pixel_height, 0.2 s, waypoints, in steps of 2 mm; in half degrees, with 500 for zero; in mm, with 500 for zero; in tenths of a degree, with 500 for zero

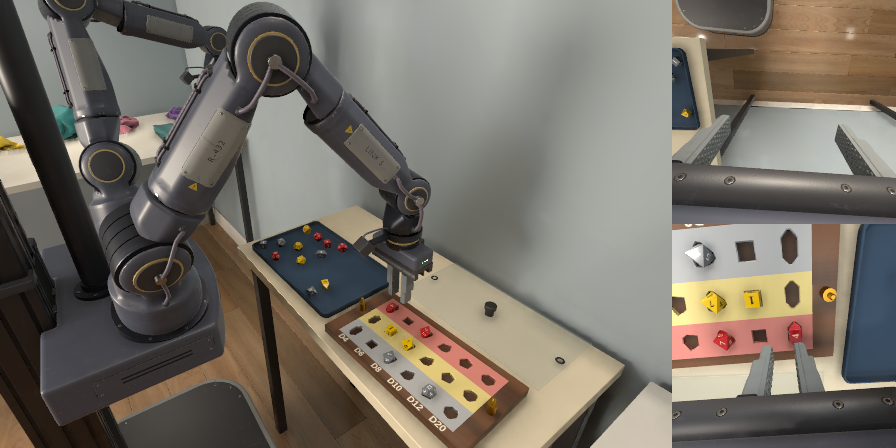R 113 514 629, 2 100 3, -61 -1 79, 22. L -313 324 1129, 0 100 0, -53 0 85, 110. Base. Camera 1363, -1 49 87, 100 2 0

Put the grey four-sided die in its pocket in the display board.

R365268424500530501500 L226127519500500500500 B500500500
